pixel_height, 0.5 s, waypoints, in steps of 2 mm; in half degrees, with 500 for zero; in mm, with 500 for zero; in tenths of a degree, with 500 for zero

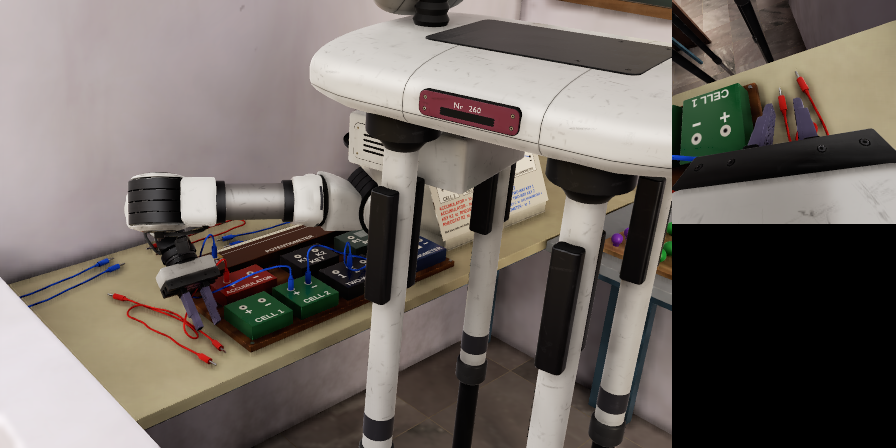R -228 826 1320, 44 66 -60, -81 1 -58, 27. Base. Camera 1676, 1 42 91, 100 -3 0

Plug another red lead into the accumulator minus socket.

R215338408502497502500
